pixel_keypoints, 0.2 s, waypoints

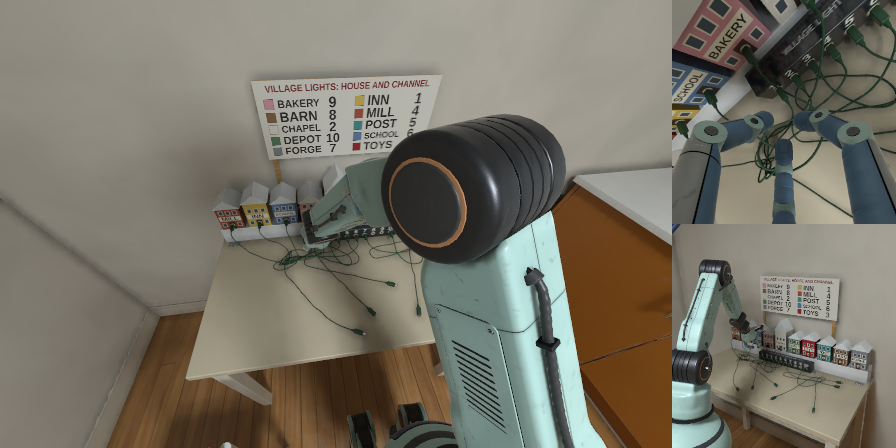R -68 41 748, -13 15 98, 42 91 -8, 23, tips 0 -20 147, 17 10 147, -17 10 146. Base. Camera 1503, 0 -70 -71

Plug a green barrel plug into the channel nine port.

R486515482480517483480532477i500500499m501500500 B500500500
